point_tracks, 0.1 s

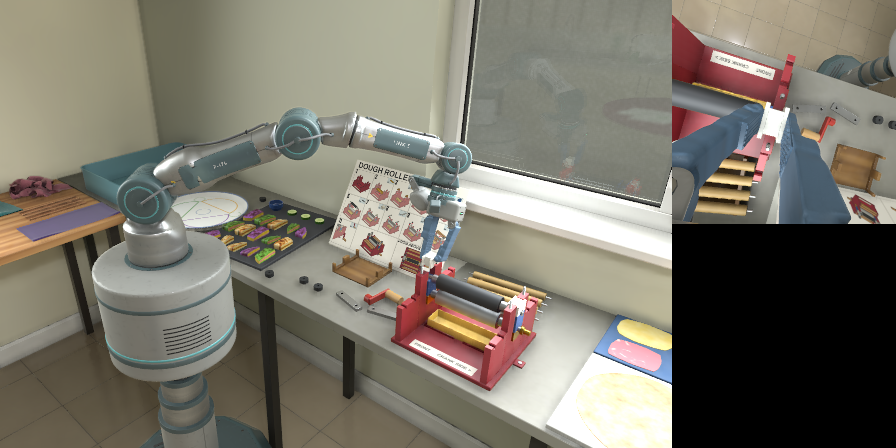R 229 77 1320, -22 96 18, -76 -29 59, 27. Base. Camera 838, 0 -90 -43
0: (438.4, 207.7, 1.298)
1: (434.1, 256.7, 1.307)
2: (418.2, 250.8, 1.334)
base: (0.000, 0.000, 0.000)

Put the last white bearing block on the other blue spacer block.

0: (438.1, 208.6, 1.300)
1: (432.2, 256.9, 1.311)
2: (419.7, 252.2, 1.332)
